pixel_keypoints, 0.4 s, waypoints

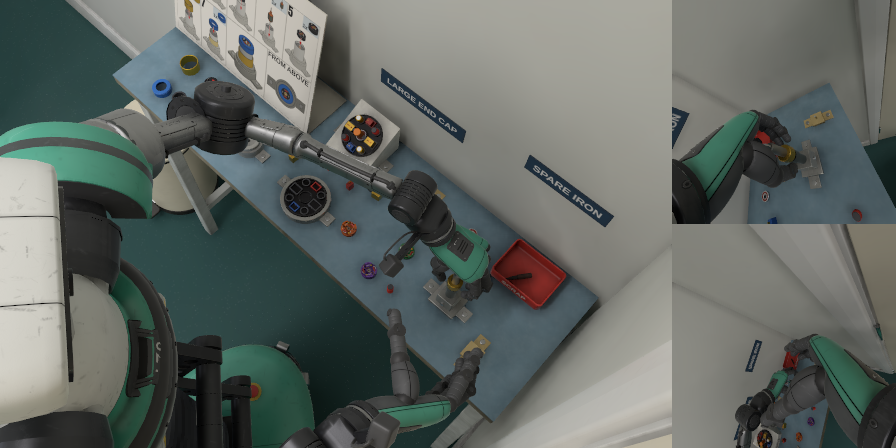R 120 139 799, 25 -77 58, 85 46 25, 96, tips 15 -12 123, 21 106 124, 4 106 125, -13 107 122, -28 104 102. L 201 99 1113, 3 41 91, -87 -45 23, 33, tips 15 -23 125, 24 -70 125, 6 -71 126, -10 -41 64, -22 -39 57. Base. Camera 1166, -3 -41 -91

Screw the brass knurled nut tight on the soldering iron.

R580811500 L629547499605593491631578507t500500500i500500500m500500500r500500502l501500502 B500500500
